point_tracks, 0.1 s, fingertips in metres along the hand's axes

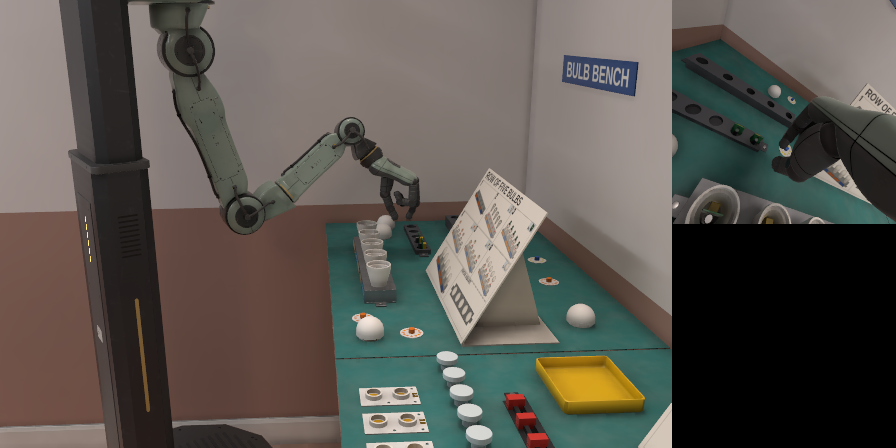R 176 -27 1797, 8 96 26, 99 -5 -11, 7, tips 19 37 149, 21 75 150, 8 53 90, -13 48 80. Base. Camera 593, -2 -96 -28
0: (398.6, 168.5, 1.765)
1: (395.8, 213.0, 1.798)
2: (406.1, 212.5, 1.795)
3 thumb: (0.019, 0.037, 0.149)
4 index: (0.021, 0.075, 0.150)
5 middle: (0.008, 0.053, 0.090)
6 ring: (-0.013, 0.048, 0.080)
base: (0.000, 0.000, 0.000)

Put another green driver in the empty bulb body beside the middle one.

0: (407.5, 166.3, 1.807)
1: (405.3, 209.7, 1.841)
2: (415.4, 209.1, 1.838)
3 thumb: (0.020, 0.038, 0.148)
5 middle: (0.008, 0.053, 0.089)
6 ring: (-0.013, 0.049, 0.079)
